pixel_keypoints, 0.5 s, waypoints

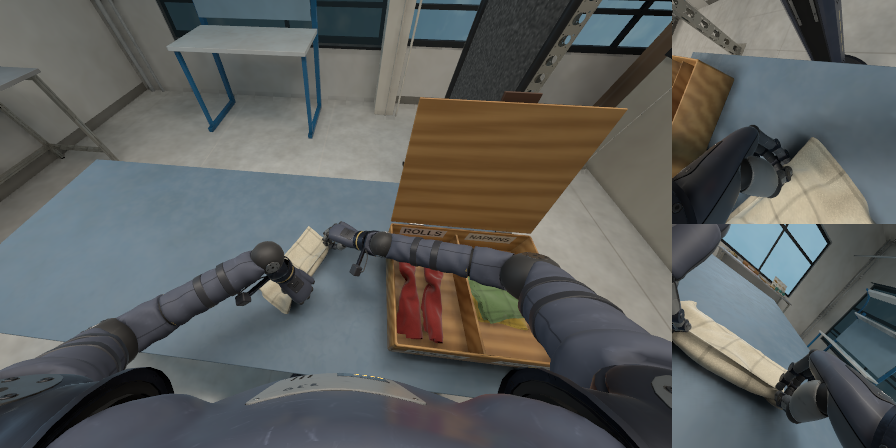R -20 73 780, -32 37 87, -77 -64 -1, 0, tips 17 44 122, 21 58 125, 4 53 123, -12 52 122, -27 53 109. L -128 206 684, -23 27 93, -77 -64 0, 0, tips 16 -46 122, 22 -57 126, 3 -54 125, -12 -50 122, -28 -52 109. Base. Head 0 54. Camera 716, 0 -58 -81

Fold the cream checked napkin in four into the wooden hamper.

R511507520501527517497522517t501512495i500489496m500499499r500500500l500500500 L468592522461589519468598518t501488495i498511496m501504498r500500500l500500500 B500500500 E500500
